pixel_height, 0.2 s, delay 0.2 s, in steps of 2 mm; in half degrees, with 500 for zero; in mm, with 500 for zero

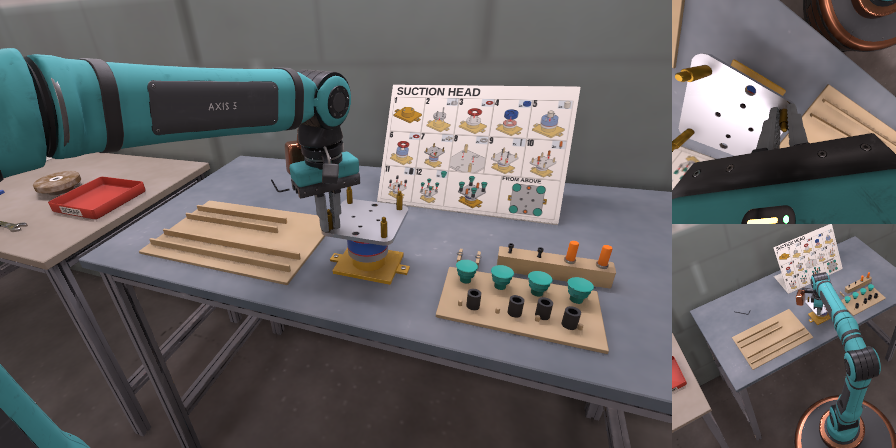R -41 373 640, 0 100 0, -93 0 -38, 12. Camera 1315, -4 51 86, 100 8 0

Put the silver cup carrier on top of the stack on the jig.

R330226467501501498488
